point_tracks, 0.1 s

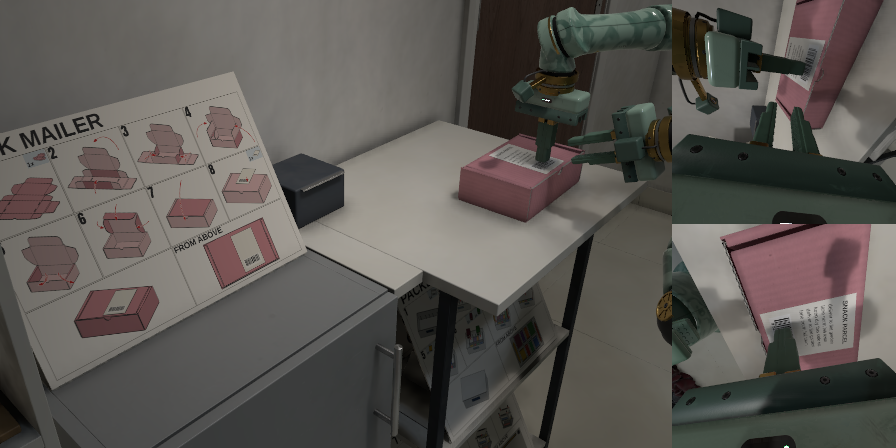R 371 -125 1163, 0 87 50, -75 -33 57, 0. L 400 -122 1068, -69 3 73, 29 93 23, 20. Base. Camera 542, -1 -87 -49
0: (553.4, 88.0, 1.103)
1: (547.4, 154.6, 1.157)
2: (537.0, 151.6, 1.169)
10: (653.9, 140.1, 0.981)
11: (580.3, 160.7, 1.073)
12: (575.4, 137.4, 1.064)
base: (0.000, 0.000, 0.000)

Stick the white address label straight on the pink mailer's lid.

0: (553.9, 95.2, 1.106)
1: (548.5, 161.3, 1.160)
2: (538.0, 158.3, 1.171)
10: (653.5, 140.2, 0.982)
11: (579.9, 160.8, 1.073)
12: (575.1, 137.5, 1.064)
